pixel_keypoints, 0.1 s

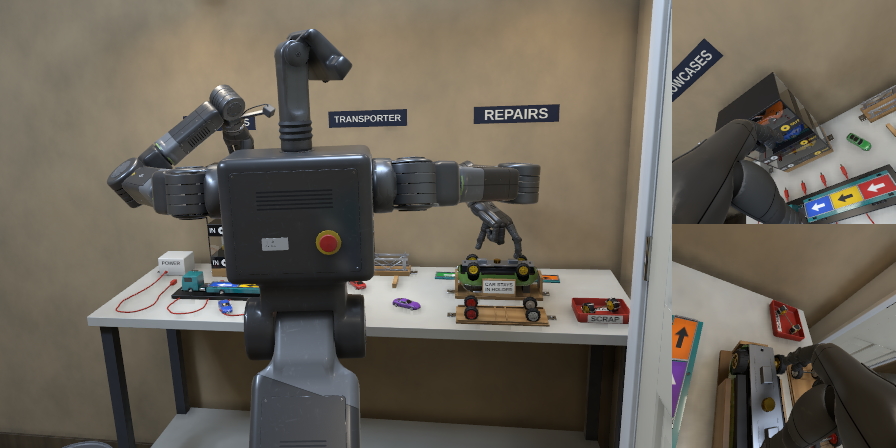R 442 69 1752, 4 97 26, 74 14 -66, 96, tips 15 -12 123, 24 106 124, 6 106 126, -10 40 66, -21 39 59. L -243 -143 1753, 5 97 25, -5 26 -97, 96, tips 15 12 123, 21 -106 124, 4 -106 125, -13 -107 122, -28 -104 102. Base. Camera 669, -5 -96 -26

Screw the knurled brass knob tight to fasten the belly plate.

R660472500642532495678539506t500512502i500487502m500491499r500500500l500500500 L407355500 B500500500
